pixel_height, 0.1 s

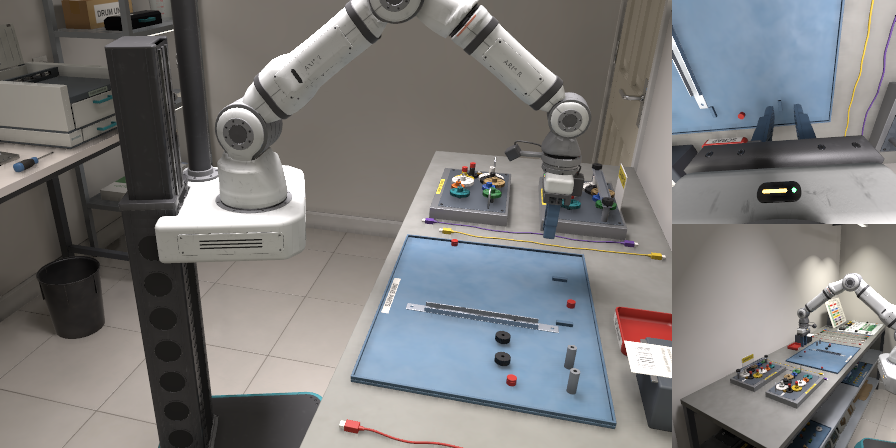R 412 504 1066, -1 100 0, 28 0 96, 28. Base. Camera 615, 0 42 91, 100 0 0

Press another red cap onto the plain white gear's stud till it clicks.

R561243105499500500500 B500500500
